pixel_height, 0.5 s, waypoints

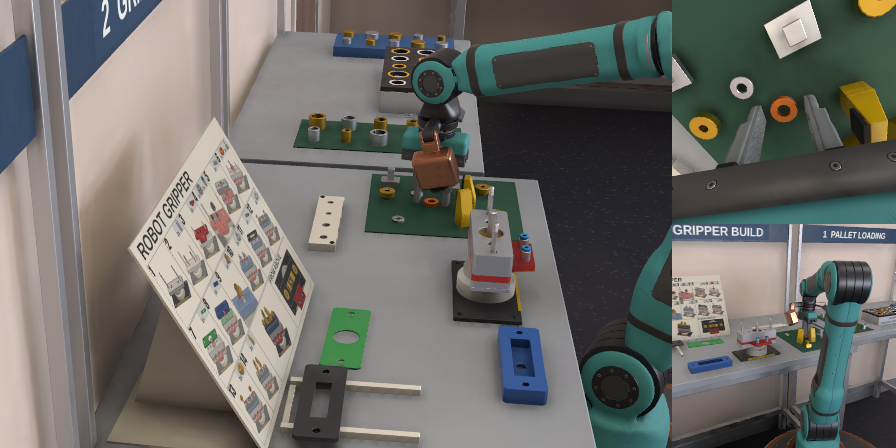R 194 783 1747, 0 100 1, 97 1 -26, 41. Camera 798, 1 43 90, 100 -3 0

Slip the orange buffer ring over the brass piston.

R431190027500499499460
